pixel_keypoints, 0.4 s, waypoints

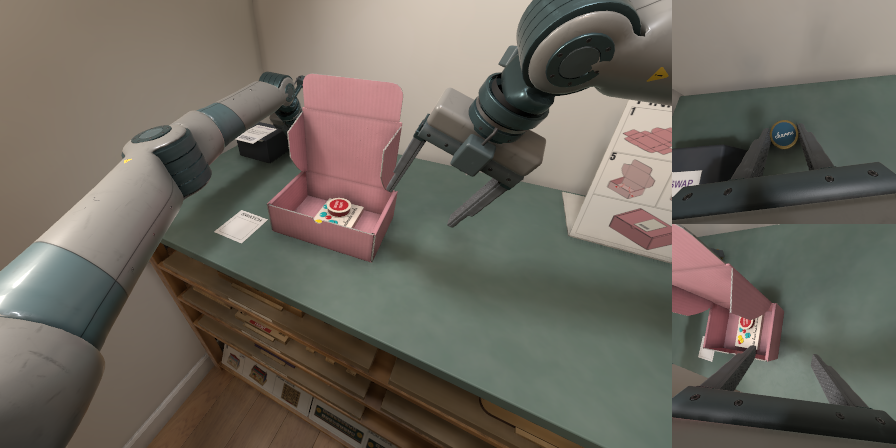R 143 -38 461, -20 45 87, 86 51 -7, 102. L -81 -250 921, 24 27 93, 91 26 -31, 49. Base. Head 12 40. Camera 424, 0 -76 -65

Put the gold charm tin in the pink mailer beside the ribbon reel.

R630388500 L460328467482367472465363470 B500500500
